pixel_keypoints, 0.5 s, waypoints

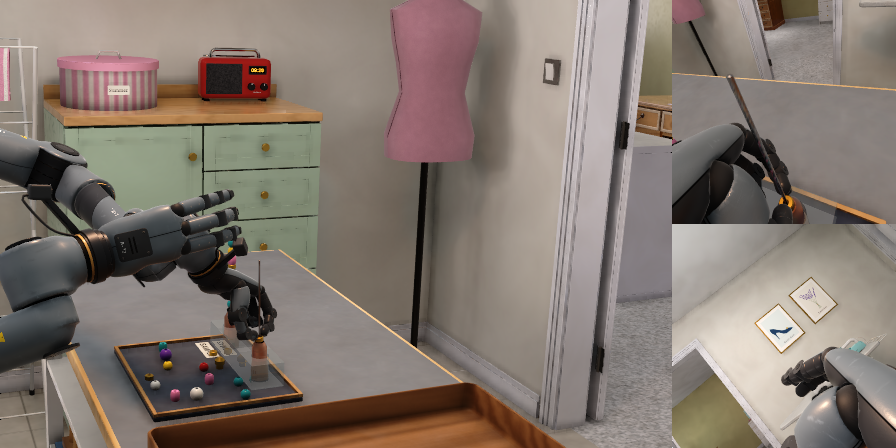R -193 -15 1256, 31 -19 93, 93 -16 -35, 96, tips 17 -13 122, 29 106 124, 6 107 125, -18 107 121. L -127 188 1592, 29 96 -1, -37 10 -92, 0, tips 16 -33 108, 25 -57 109, 6 -44 69, -13 -41 61. Base. Camera 640, 4 -97 -23

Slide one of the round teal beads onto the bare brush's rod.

R305510500 L401565500419673497426667502t500506500i500492500m500500503r500501503 B500500500
